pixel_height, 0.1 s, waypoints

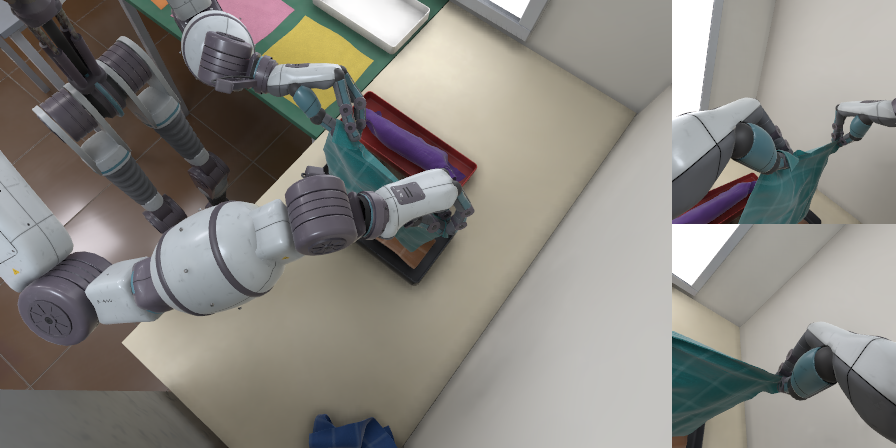R 176 704 263, 48 87 -7, 81 -42 40, 0, tips 18 48 153, 29 61 154, 6 61 155. L 29 716 434, 57 54 -62, -82 42 -39, 0, tips 18 -48 154, 29 -60 154, 6 -62 156. Base. Camera 1047, 0 94 34, 100 0 0

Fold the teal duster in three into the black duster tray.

R449211335498493500501t505521492i500487494m501493496 L351126329499491509500t506476492i500513495m501508496 B500500500
